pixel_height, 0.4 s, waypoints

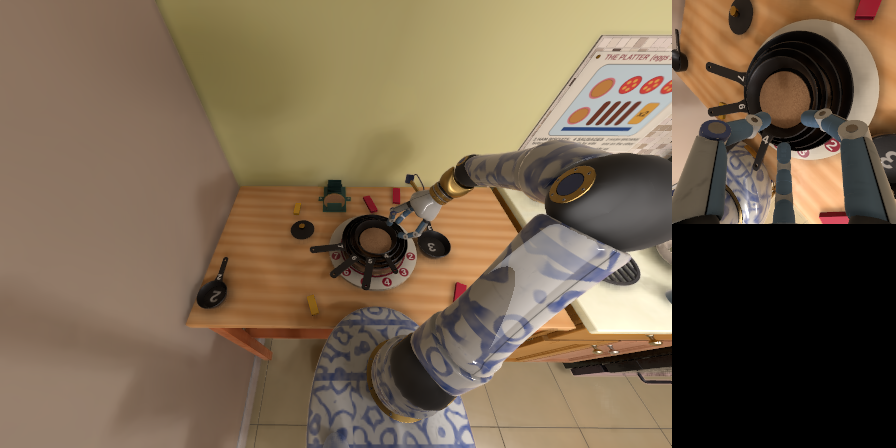R 190 550 431, -53 85 1, 85 53 0, 42, tips 0 -26 146, 26 16 147, -27 15 147. Base. Head 0 52. Camera 707, 0 78 62, 100 0 0

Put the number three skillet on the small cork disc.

R397223164500500500499t500501500i500499500m500500500 B500501500
